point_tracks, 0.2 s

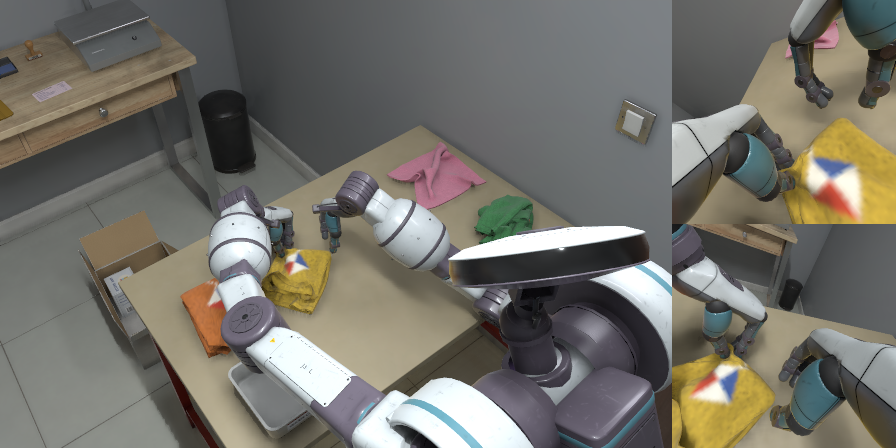R -14 43 1703, -7 82 57, -24 -57 79, 40, tips 22 28 153, 30 88 155, 6 88 154. L -145 66 1758, 13 79 60, -42 59 -69, 2, tips 21 -40 154, 33 -62 155, 5 -63 155. Base. Camera 1307, -5 -71 -70
0: (333.0, 202.1, 1.634)
1: (332.4, 245.5, 1.679)
2: (327.2, 232.5, 1.726)
3: (0.022, 0.028, 0.153)
4: (0.030, 0.088, 0.155)
5: (0.006, 0.088, 0.154)
10: (275.5, 212.2, 1.686)
11: (281.4, 248.8, 1.750)
12: (285.3, 243.9, 1.766)
13: (0.021, -0.040, 0.154)
14: (0.033, -0.062, 0.155)
15: (0.005, -0.063, 0.155)
base: (0.000, 0.000, 0.000)

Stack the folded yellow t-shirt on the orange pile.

0: (327.2, 207.1, 1.650)
1: (326.1, 250.1, 1.694)
2: (321.7, 237.1, 1.742)
3: (0.021, 0.027, 0.153)
4: (0.029, 0.089, 0.154)
10: (275.5, 212.3, 1.687)
11: (281.6, 248.7, 1.752)
12: (285.0, 244.3, 1.765)
13: (0.025, -0.071, 0.143)
14: (0.029, -0.043, 0.146)
15: (0.006, -0.052, 0.150)
